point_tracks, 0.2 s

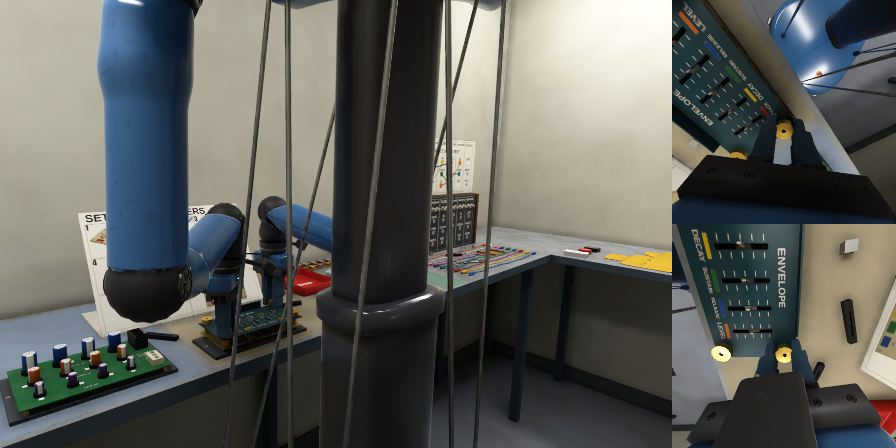R -156 190 1047, -3 99 16, -81 -12 58, 22. L -226 216 868, -2 99 15, -6 15 -99, 24. Base. Camera 408, 2 -99 -15
0: (272.3, 252.3, 1.028)
1: (278.2, 301.4, 1.035)
2: (266.0, 297.6, 1.059)
10: (224.6, 271.1, 0.850)
11: (222.1, 332.0, 0.846)
12: (228.8, 323.6, 0.890)
base: (0.000, 0.000, 0.000)

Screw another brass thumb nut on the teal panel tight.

0: (272.9, 252.3, 1.030)
1: (273.8, 300.8, 1.038)
2: (271.5, 298.3, 1.056)
10: (224.3, 271.2, 0.850)
11: (221.5, 329.2, 0.861)
12: (228.9, 326.1, 0.877)
